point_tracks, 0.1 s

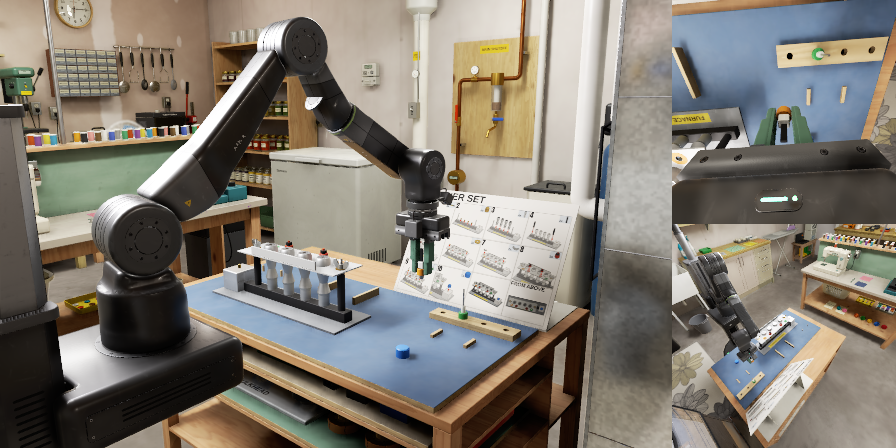R 190 96 1244, 2 97 23, 75 13 -65, 19. Base. Camera 524, -2 -97 -22
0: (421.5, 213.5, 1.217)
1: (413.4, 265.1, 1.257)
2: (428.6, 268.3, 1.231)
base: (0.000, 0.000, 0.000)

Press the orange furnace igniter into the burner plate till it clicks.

0: (400.0, 204.3, 1.230)
1: (393.5, 255.8, 1.268)
2: (405.9, 258.4, 1.247)
